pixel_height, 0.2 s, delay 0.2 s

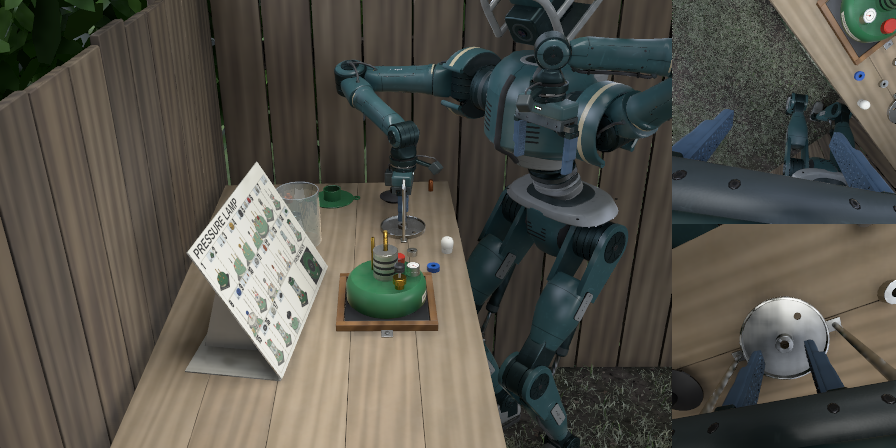R 138 832 1700, 0 100 0, -17 0 -99, 46. L 376 549 1334, 0 100 0, -55 0 84, 110. Base. Camera 881, -2 45 89, 100 4 0

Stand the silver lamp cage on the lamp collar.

R402216035499500499487 L541158332 B500500500
